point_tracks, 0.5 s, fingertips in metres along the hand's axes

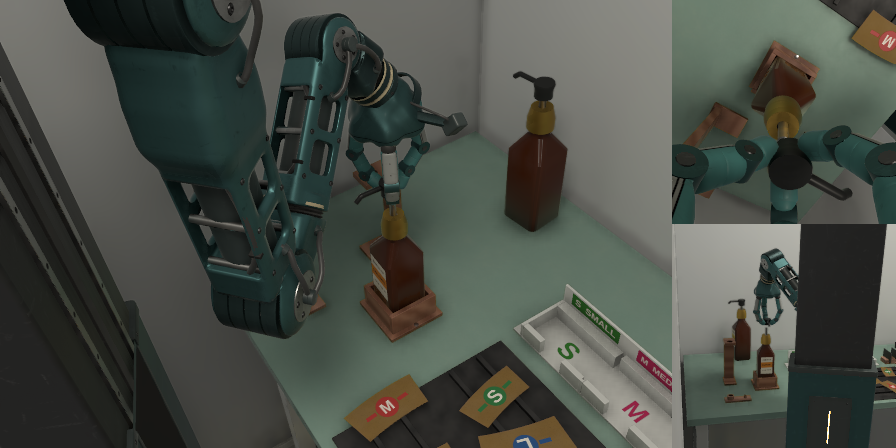R 72 -52 946, 11 72 68, -85 42 -30, 16, tips 0 -13 151, 17 10 151, -14 8 151. Base. Camera 872, -11 -72 -68
0: (383.6, 107.8, 0.864)
1: (401.1, 178.1, 0.951)
2: (378.4, 189.1, 0.940)
3 thumb: (0.000, -0.013, 0.151)
4 index: (0.017, 0.010, 0.151)
5 middle: (-0.014, 0.008, 0.151)
base: (0.000, 0.000, 0.000)

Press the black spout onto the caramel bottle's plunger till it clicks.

0: (385.6, 109.4, 0.868)
1: (404.8, 178.3, 0.956)
2: (377.3, 191.5, 0.942)
3 thumb: (0.001, 0.013, 0.134)
4 index: (-0.022, -0.011, 0.118)
5 middle: (0.023, -0.008, 0.122)
